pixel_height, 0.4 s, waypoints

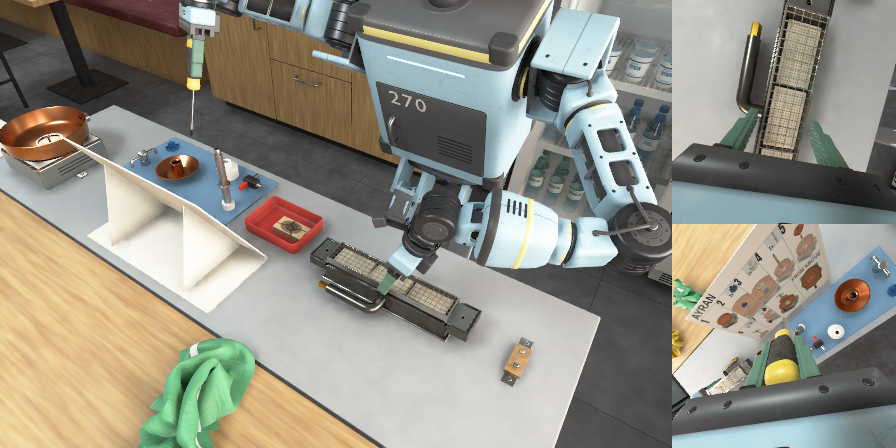R -300 422 957, -18 95 -27, -45 17 88, 29. L 110 731 655, -28 94 20, 58 0 82, 70. Base. Camera 802, -1 67 74, 100 1 0

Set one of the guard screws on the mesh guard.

R194068381500500500471 L427286090495500492485
